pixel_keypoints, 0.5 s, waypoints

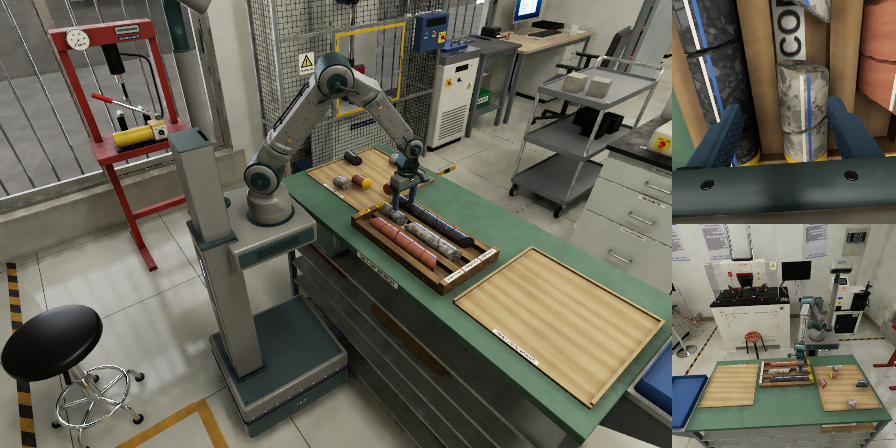R 241 -74 1402, 1 80 60, -80 36 -47, 68. Base. Camera 886, -1 -80 -60

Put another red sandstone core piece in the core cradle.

R540393599547428593530439595 B500500500
